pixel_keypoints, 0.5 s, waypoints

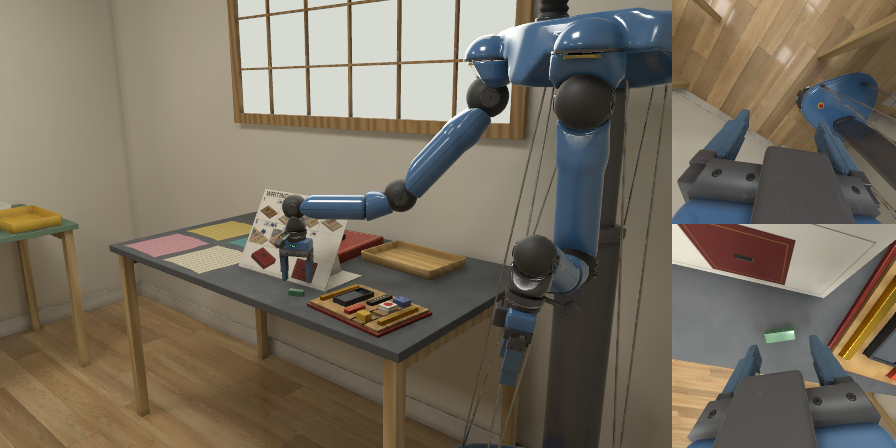R -120 165 1768, 2 97 24, 95 5 -31, 70. L 326 267 1080, -13 95 29, 28 -25 93, 94. Base. Camera 654, -2 -97 -25

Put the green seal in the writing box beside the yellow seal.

R458526505446579506473583504 L684623500 B500500500
